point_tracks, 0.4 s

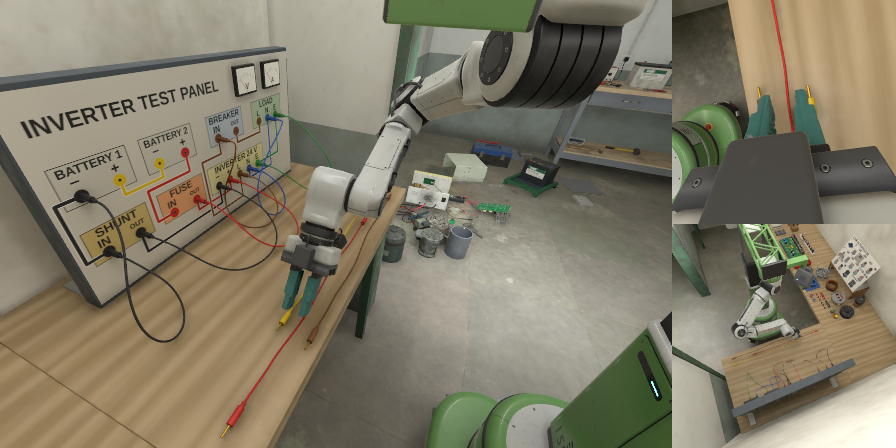R -73 151 564, -28 96 3, -90 -28 33, 24. Base. Camera 518, 5 -82 -57
0: (314.2, 242.5, 0.560)
1: (306.4, 308.6, 0.557)
2: (285.9, 299.8, 0.572)
base: (0.000, 0.000, 0.000)

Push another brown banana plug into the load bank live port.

0: (330.8, 254.0, 0.560)
1: (324.8, 320.4, 0.556)
2: (303.2, 312.1, 0.569)
